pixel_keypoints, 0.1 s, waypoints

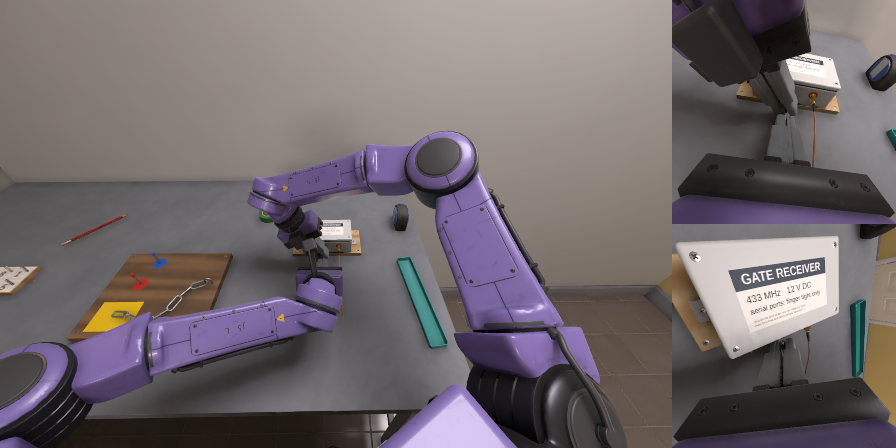R -36 76 649, 50 65 58, 87 -37 -34, 7. L -34 104 626, 0 -18 98, 100 0 0, 1. Base. Head -31 42. Camera 1393, 0 -74 -67

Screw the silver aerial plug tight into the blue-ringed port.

R459496501483543499489540503 L483590503492560503480560503 B500500500 E501500
